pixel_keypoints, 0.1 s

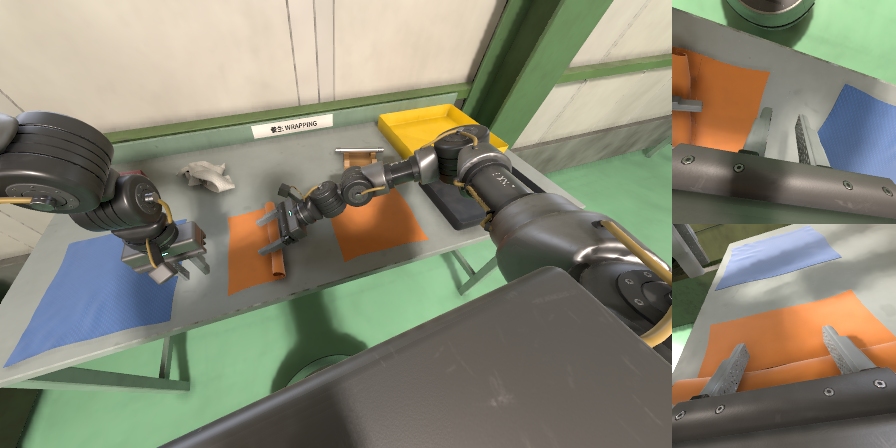R -199 33 607, -87 46 18, -27 -75 60, 90. L -298 99 473, 1 62 79, -93 29 -22, 30. Base. Head -22 52. Camera 524, 0 -62 -79

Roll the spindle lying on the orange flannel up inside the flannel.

R460489505425545507423497505 L323521502344575500373562503 B500500500
